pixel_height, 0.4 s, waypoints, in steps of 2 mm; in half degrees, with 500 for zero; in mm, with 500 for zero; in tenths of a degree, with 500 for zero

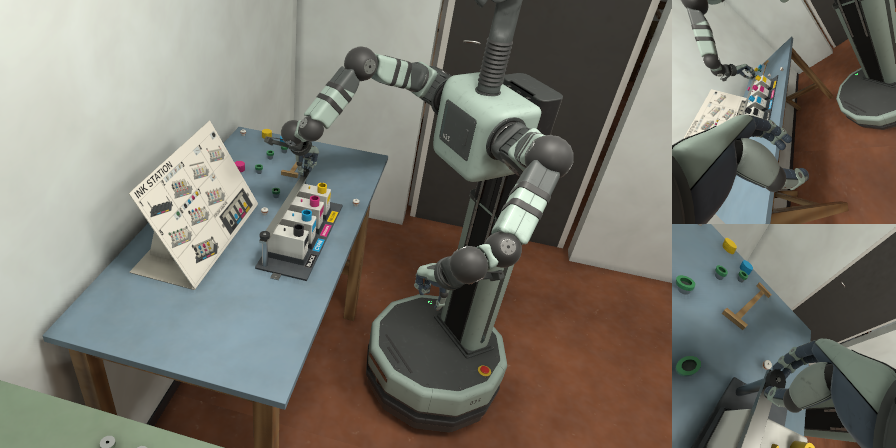R -34 927 1528, -1 100 0, 47 0 88, 20, tips 12 23 104, 20 54 105, 5 56 105, -9 36 46. L 267 853 905, 0 100 0, 41 0 -91, 39, tips 13 -14 105, 20 -65 105, 5 -65 105, -8 -34 56. Base. Camera 1864, 4 59 80, 100 -7 0

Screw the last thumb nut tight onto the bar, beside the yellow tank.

R303170468500586500486t500501500i500499500m500499500r500500500 L430296506500500500499t500500500i500500500m500500500r500500500 B500500500
